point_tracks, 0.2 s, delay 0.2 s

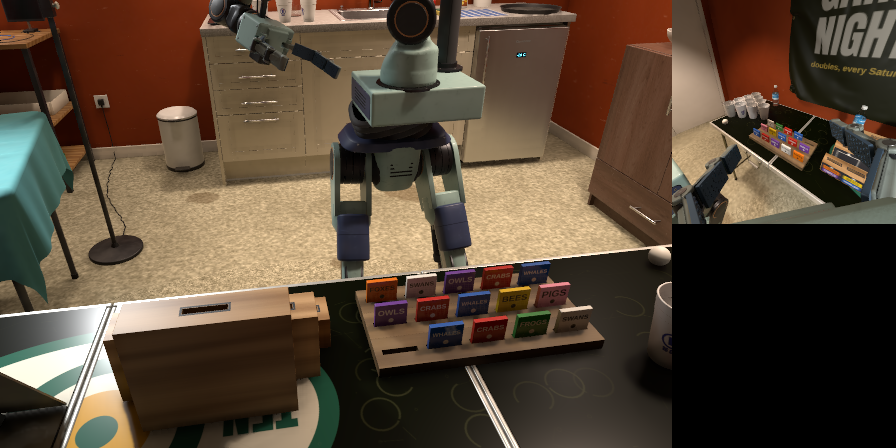R -43 -294 935, 67 59 -46, -64 13 -76, 138. Base. Camera 596, -2 -87 -50
0: (273.8, 41.8, 0.990)
1: (338.4, 72.7, 0.995)
2: (282.5, 63.5, 0.875)
base: (0.000, 0.000, 0.000)

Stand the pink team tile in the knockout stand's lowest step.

0: (273.5, 41.9, 0.990)
1: (338.1, 72.8, 0.995)
2: (282.2, 63.6, 0.875)
base: (0.013, 0.035, 0.001)
